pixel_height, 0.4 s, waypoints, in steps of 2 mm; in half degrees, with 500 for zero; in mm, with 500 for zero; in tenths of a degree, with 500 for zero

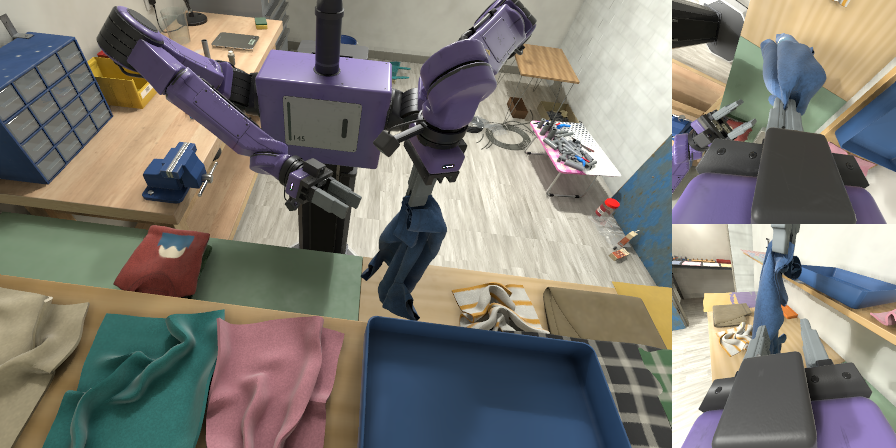R 55 505 480, 82 7 -57, -52 -31 -80, 46. L 163 413 421, -1 100 1, 23 1 -97, 5. Base. Camera 1686, 5 76 65, 100 -6 0

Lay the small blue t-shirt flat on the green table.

R358201598494504498500 L415197637500480499499 B500500500
